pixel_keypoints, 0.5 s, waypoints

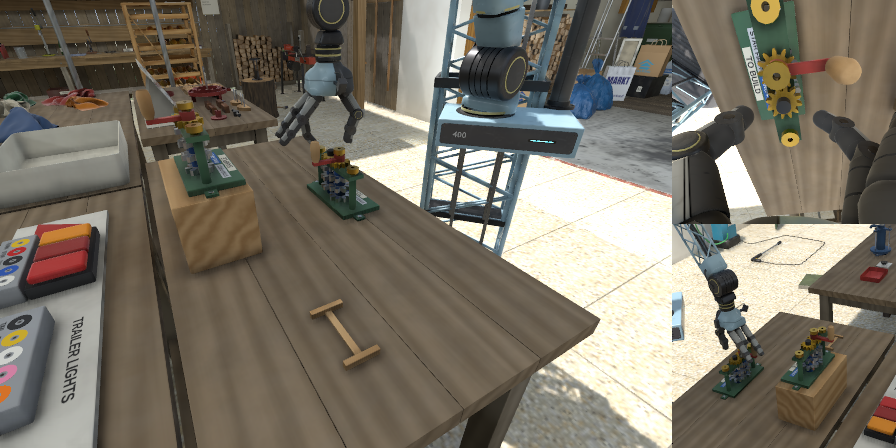R -14 -224 880, 2 86 52, -96 16 -23, 69, tips 0 -47 176, 30 123 158, 0 45 178, -30 124 157. Base. Camera 436, -2 -85 -52

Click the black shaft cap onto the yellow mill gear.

R490226436511308443473312439t500499500i500502498m500501500r500501499 B500500500
